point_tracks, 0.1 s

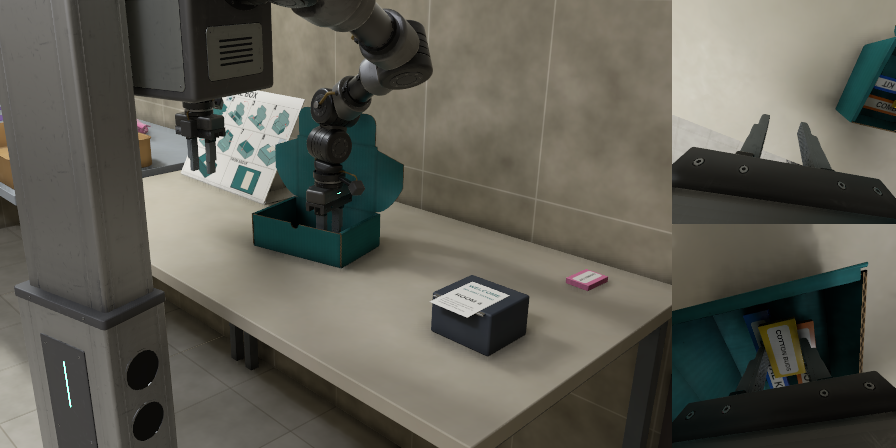R -14 30 1526, 0 94 34, -55 28 -78, 43. L -305 -132 1593, 0 94 34, 84 18 -52, 40. Base. Camera 1353, 0 -94 -34
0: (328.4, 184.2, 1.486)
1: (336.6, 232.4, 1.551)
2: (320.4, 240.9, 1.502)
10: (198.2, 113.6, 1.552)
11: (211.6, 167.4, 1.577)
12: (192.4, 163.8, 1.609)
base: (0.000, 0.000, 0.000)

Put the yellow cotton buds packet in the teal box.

0: (328.3, 184.2, 1.486)
1: (335.8, 232.9, 1.549)
2: (321.1, 240.6, 1.504)
10: (198.2, 113.5, 1.552)
11: (211.6, 167.4, 1.577)
12: (192.3, 163.7, 1.608)
base: (0.000, 0.000, -0.001)
